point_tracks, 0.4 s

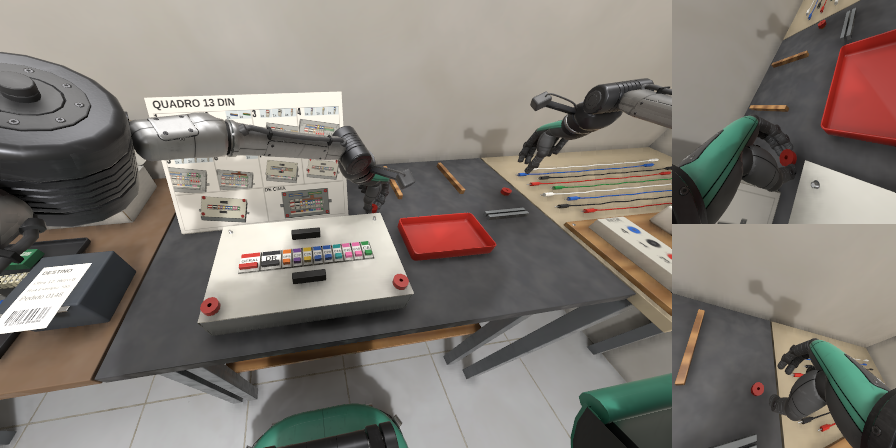R 528 -167 617, -3 70 72, 37 -66 66, 40, tips 15 19 124, 24 75 125, 6 74 125, -10 40 66, -21 39 59. L 94 -45 578, -2 69 72, -59 57 -57, 19, tips 15 -29 124, 25 -63 126, 6 -63 125, -10 -41 58, -21 -41 53. Base. Head -9 38. Camera 426, 2 -70 -72
0: (558.7, 117.3, 0.531)
1: (528.6, 167.8, 0.598)
2: (524.5, 157.3, 0.637)
3: (0.015, 0.019, 0.124)
4: (0.024, 0.075, 0.125)
5: (0.006, 0.074, 0.125)
6: (-0.010, 0.040, 0.066)
7: (-0.021, 0.039, 0.059)
10: (379.2, 164.8, 0.492)
11: (367.6, 209.6, 0.567)
12: (375.2, 201.7, 0.589)
13: (0.015, -0.029, 0.124)
14: (0.025, -0.063, 0.126)
15: (0.006, -0.063, 0.125)
16: (-0.010, -0.041, 0.058)
17: (-0.021, -0.041, 0.053)
base: (0.000, 0.000, 0.000)
head: (-0.155, 0.665)

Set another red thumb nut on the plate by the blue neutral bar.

0: (558.7, 117.3, 0.531)
1: (528.6, 167.8, 0.597)
2: (524.4, 157.3, 0.637)
3: (0.015, 0.020, 0.124)
10: (358.0, 143.0, 0.450)
11: (351.6, 193.5, 0.529)
12: (354.2, 187.6, 0.545)
13: (0.017, -0.047, 0.118)
14: (0.022, -0.053, 0.123)
15: (0.005, -0.055, 0.122)
16: (-0.011, -0.043, 0.056)
17: (-0.021, -0.041, 0.051)
head: (-0.154, 0.664)
